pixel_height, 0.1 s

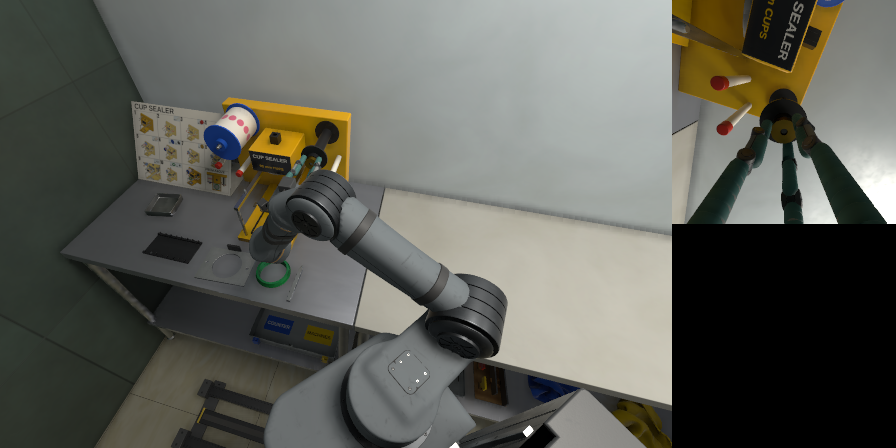R -71 521 688, 25 -1 97, -86 -47 22, 36. Base. Head -31 48. Camera 806, 0 75 66, 100 0 0

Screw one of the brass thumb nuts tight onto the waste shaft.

R310164284505500522488 B500500500
